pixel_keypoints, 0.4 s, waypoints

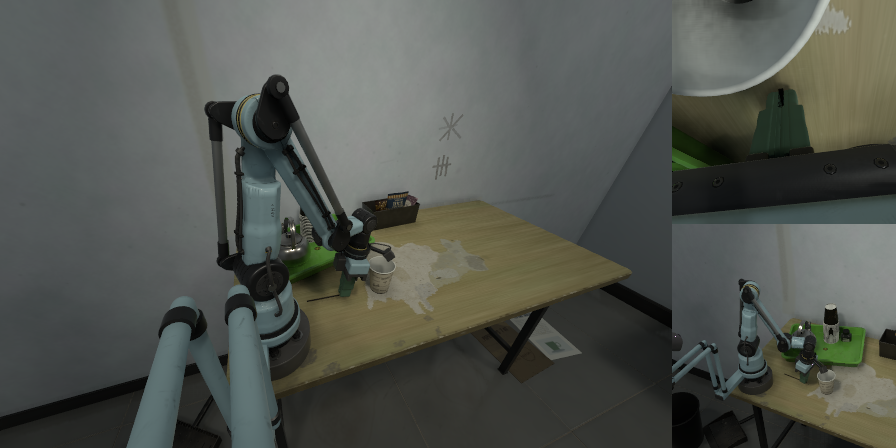R 24 181 639, -19 88 43, 25 47 -85, 3. Camera 1243, 0 -87 -49

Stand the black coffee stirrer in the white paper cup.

R520508438520568437521573445
